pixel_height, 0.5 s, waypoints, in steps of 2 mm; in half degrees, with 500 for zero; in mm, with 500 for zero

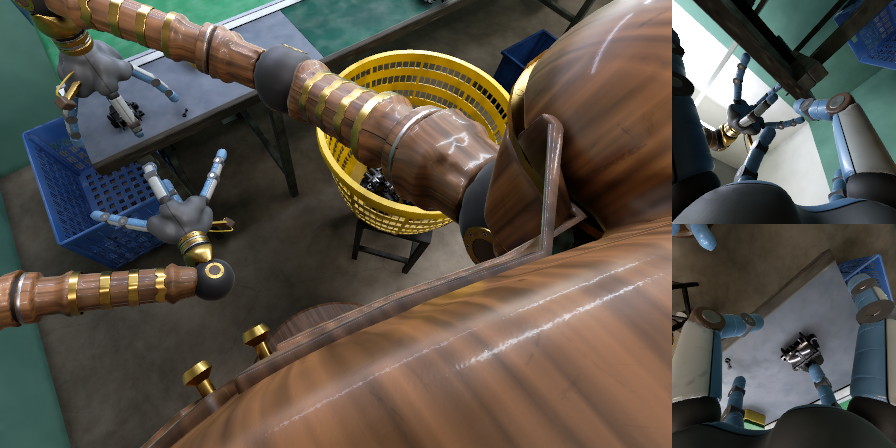R -491 590 541, -6 100 -4, -65 -1 76, 107, tips 0 -51 177, 116 0 177, 0 75 180, -116 0 177. L -397 621 393, -56 0 83, 0 100 0, 45, tips 0 33 179, 146 0 157, 0 -32 179, -146 0 157. Camera 1380, 0 91 41, 100 0 0

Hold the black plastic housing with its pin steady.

R119108400500500501487t500499502i530500481m500494500r470500481 L159177380500500500501t500499499i500500501m500500500r500500501
